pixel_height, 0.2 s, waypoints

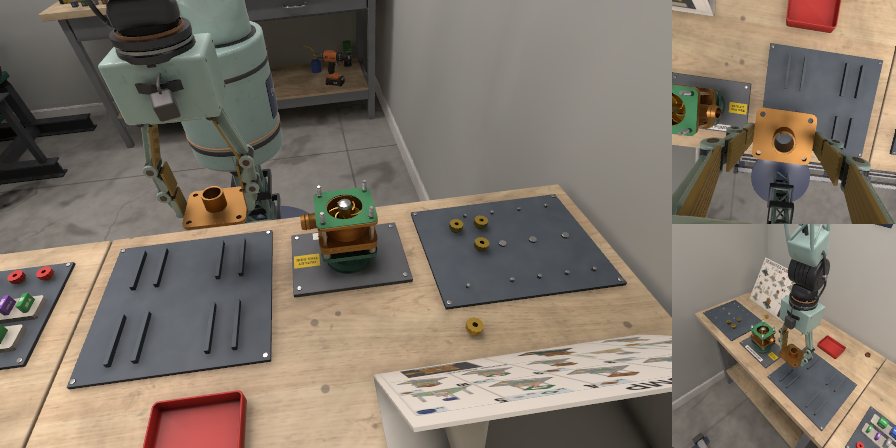R -228 392 462, -2 100 0, -99 -2 -11, 101. Camera 563, -5 71 70, 100 7 0

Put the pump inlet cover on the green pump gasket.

R271182194500500498491
